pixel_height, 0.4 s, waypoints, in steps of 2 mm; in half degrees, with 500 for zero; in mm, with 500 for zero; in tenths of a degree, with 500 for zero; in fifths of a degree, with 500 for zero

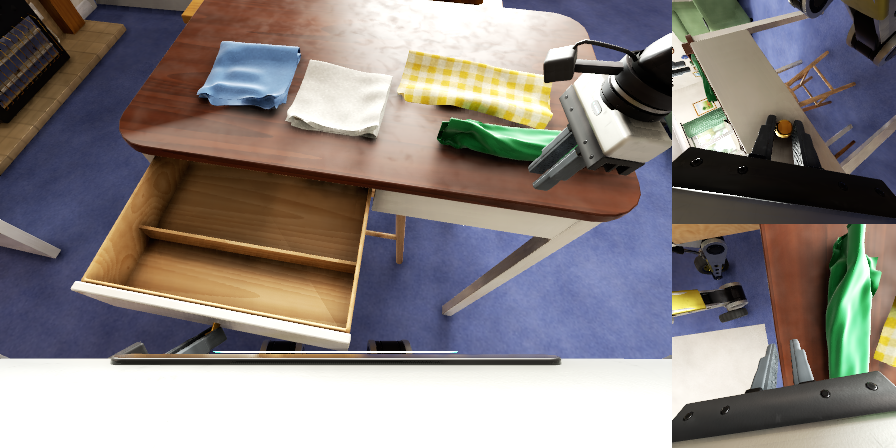R 281 333 255, -14 99 0, 8 1 100, 18. L -180 469 63, 63 47 62, -66 74 12, 23. Base. Head 0 62. Camera 1185, 0 88 47, 100 0 0

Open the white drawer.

R542173426500501500500 L211340358499501500513 B500500500 E500499
